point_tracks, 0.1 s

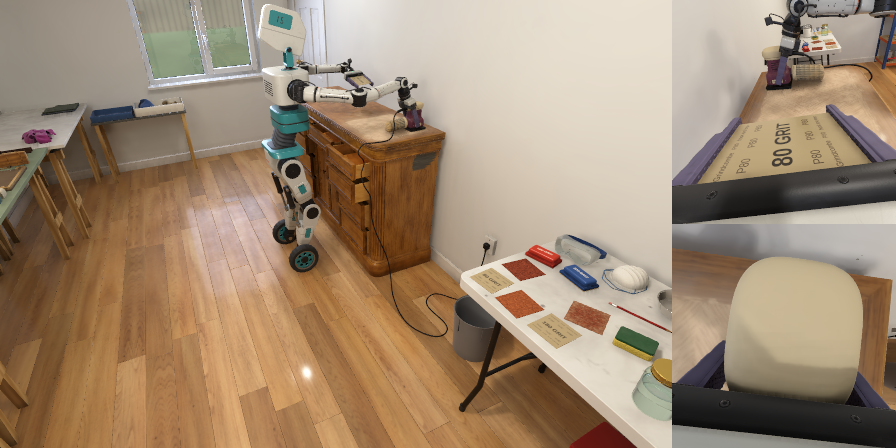R 462 -611 2317, 37 71 60, 38 47 -79, 98. L 193 -935 2590, 51 67 -54, -85 30 -43, 111. Base. Camera 1669, -4 -86 -52
0: (406.5, 103.8, 2.245)
1: (406.5, 119.1, 2.364)
2: (417.1, 124.2, 2.270)
10: (354.1, 76.1, 2.655)
11: (355.5, 85.7, 2.562)
12: (371.5, 82.8, 2.618)
base: (0.000, 0.000, 0.000)

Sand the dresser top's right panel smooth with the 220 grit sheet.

0: (409.6, 109.1, 2.233)
1: (409.6, 124.7, 2.348)
2: (419.4, 129.5, 2.262)
10: (354.7, 76.4, 2.655)
11: (356.8, 85.9, 2.564)
12: (371.4, 83.3, 2.616)
